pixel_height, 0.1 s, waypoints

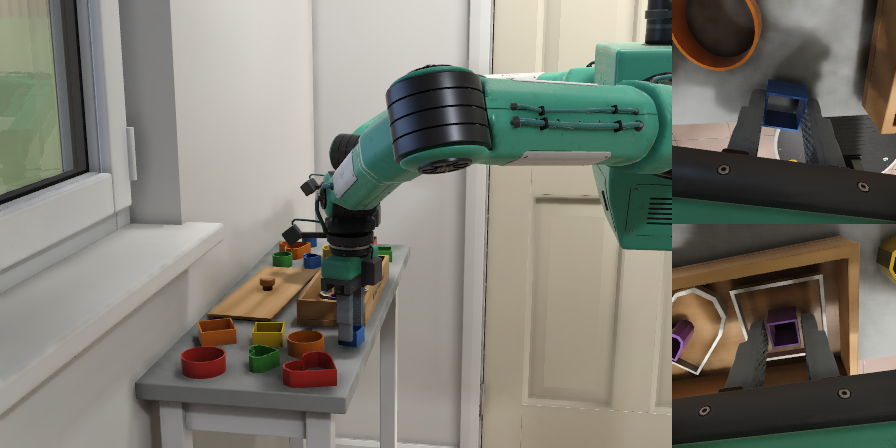R 32 446 1562, 0 100 0, 19 0 98, 28. L 18 458 1254, 0 100 0, 42 0 91, 29. Base. Camera 484, 0 23 97, 100 1 0

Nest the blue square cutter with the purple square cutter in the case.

R355243078500499500500 L350300066500499500490 B500500500
